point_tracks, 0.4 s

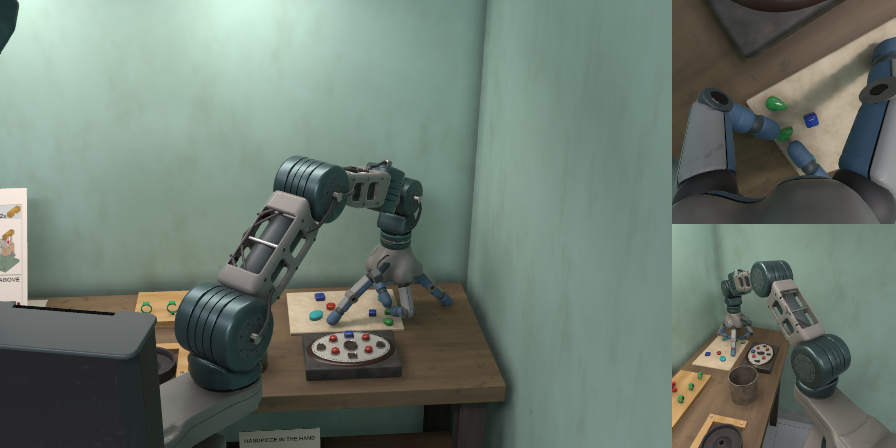R 108 183 1885, -3 91 40, -37 -39 84, 19, tips 0 -19 128, 124 0 138, 0 19 128, -124 0 138. Base. Camera 951, 1 -91 -42
0: (393.1, 261.0, 1.836)
1: (393.8, 320.3, 1.868)
2: (385.4, 310.9, 1.901)
3: (0.000, -0.019, 0.128)
4: (0.124, 0.000, 0.138)
5: (0.000, 0.019, 0.128)
6: (-0.124, 0.000, 0.138)
base: (0.000, 0.000, 0.000)

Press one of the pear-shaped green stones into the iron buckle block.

0: (392.9, 264.2, 1.839)
1: (393.5, 323.1, 1.872)
2: (385.4, 314.1, 1.904)
3: (0.000, -0.017, 0.128)
4: (0.124, 0.000, 0.137)
5: (0.000, 0.017, 0.128)
6: (-0.125, 0.000, 0.138)
